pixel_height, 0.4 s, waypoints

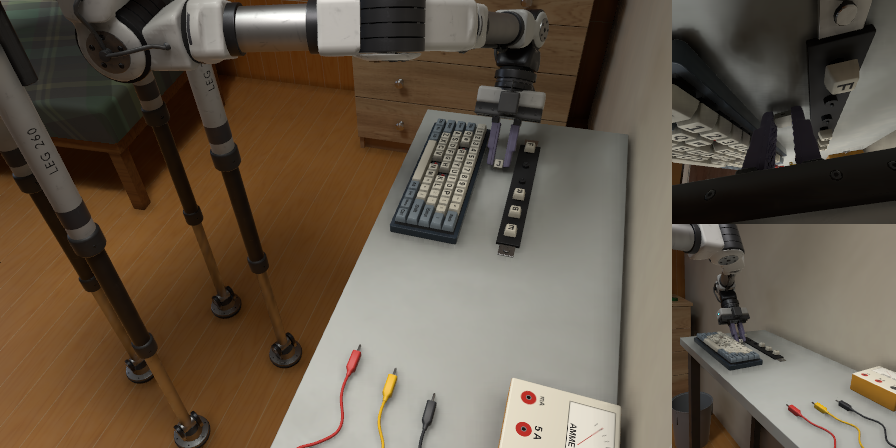R 231 643 804, -22 78 -58, 93 0 -36, 17. Base. Camera 662, -6 69 72, 100 9 0

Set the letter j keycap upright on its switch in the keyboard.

R498159017500500500515 B500500500
